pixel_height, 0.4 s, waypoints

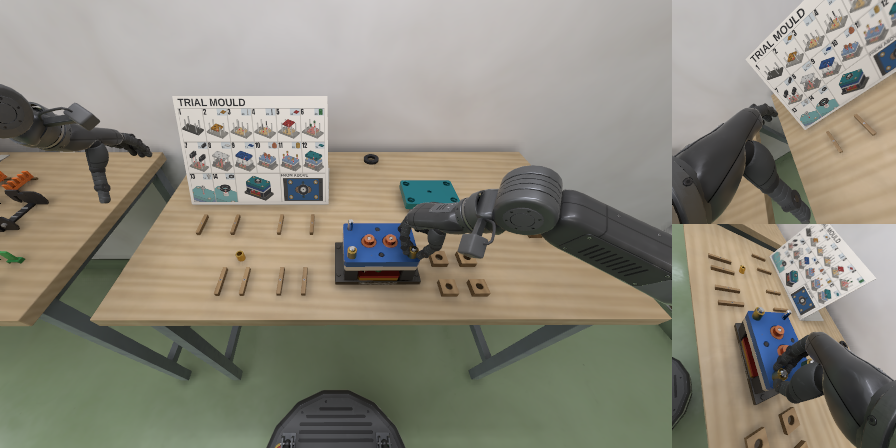R 162 415 304, -3 100 -1, -71 -1 70, 11, tips 14 33 124, 25 57 126, 6 60 125, -10 43 56, -22 42 51. L -440 324 429, 0 100 1, 1 1 -100, 96, tips 15 31 112, 21 -123 112, 4 -124 113, -13 -124 110, -29 -120 89. Base. Head 0 46. Camera 528, 0 74 67, 100 0 0

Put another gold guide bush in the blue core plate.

R413249113500500500508t500496500i500505500m500504500r499500500l501499501 L129176204t500500500i500500500m500499499r500500500l500500499 B500500500
